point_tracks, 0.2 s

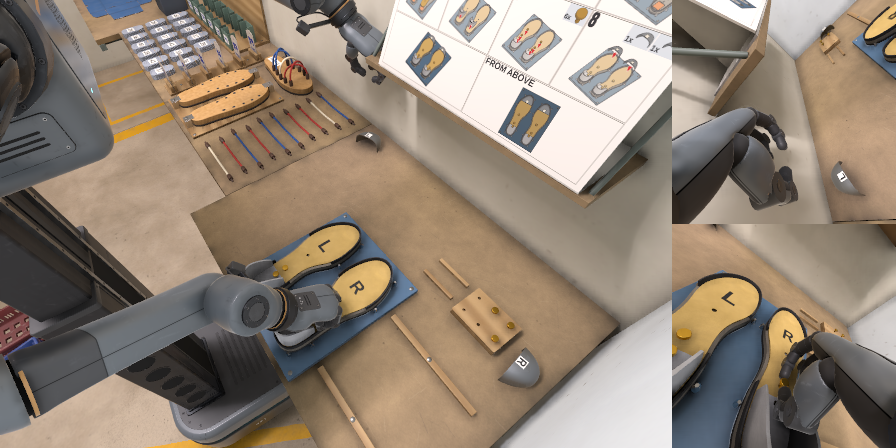R -32 179 679, 6 60 79, 91 -36 21, 3, tips 17 32 107, 25 58 109, 6 45 67, -13 41 60. L 83 -351 854, 21 46 86, -79 -43 43, 12, tips 17 -26 107, 26 -66 109, 6 -44 75, -13 -40 66. Base. Camera 1529, -6 -60 -79
0: (310.8, 288.3, 0.583)
1: (312.4, 319.8, 0.676)
2: (323.4, 314.8, 0.681)
3: (0.017, 0.032, 0.107)
4: (0.025, 0.058, 0.109)
5: (0.006, 0.045, 0.067)
6: (-0.013, 0.041, 0.060)
10: (362.2, 30.1, 0.751)
11: (364.0, 74.9, 0.861)
12: (375.2, 78.4, 0.847)
13: (0.017, -0.026, 0.107)
14: (0.026, -0.066, 0.109)
15: (0.006, -0.044, 0.075)
16: (-0.013, -0.040, 0.066)
base: (0.000, 0.000, 0.000)

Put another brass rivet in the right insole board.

0: (310.8, 288.5, 0.584)
1: (311.4, 320.4, 0.676)
2: (324.4, 314.5, 0.682)
3: (0.017, 0.030, 0.107)
4: (0.025, 0.060, 0.109)
10: (362.3, 30.1, 0.751)
11: (364.0, 74.9, 0.861)
12: (375.3, 78.4, 0.847)
13: (0.017, -0.027, 0.107)
14: (0.026, -0.067, 0.109)
